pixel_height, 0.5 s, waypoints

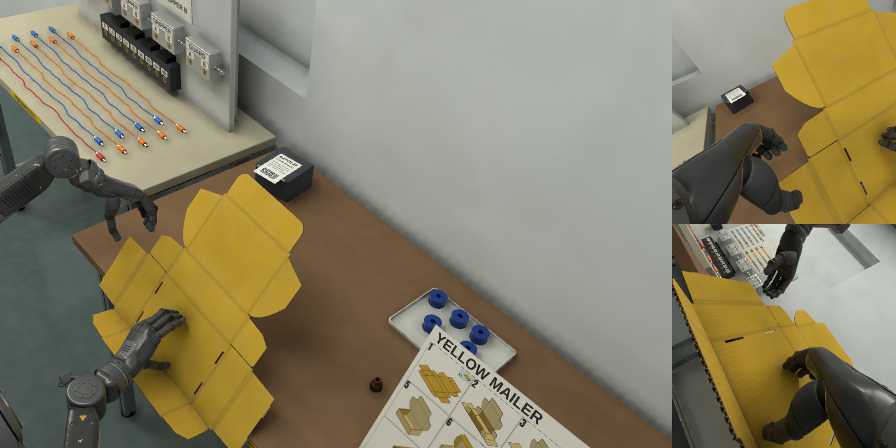R -216 1149 891, 60 60 54, 7 -70 71, 85, tips 14 -2 124, 21 97 126, 3 99 125, -12 98 122, -28 97 105. L -325 1036 1103, 19 94 -28, -83 1 -55, 60, tips 15 -9 124, 20 -84 126, 4 -84 125, -12 -84 122, -27 -87 109. Base. Camera 1171, 8 66 75, 99 -12 0

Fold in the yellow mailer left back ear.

R169343014512500487498t505499501i500500500m502497501r500500500l501500500 L133229134500500500499t500499500i500500500m500500500r500500500l500500500 B500500500
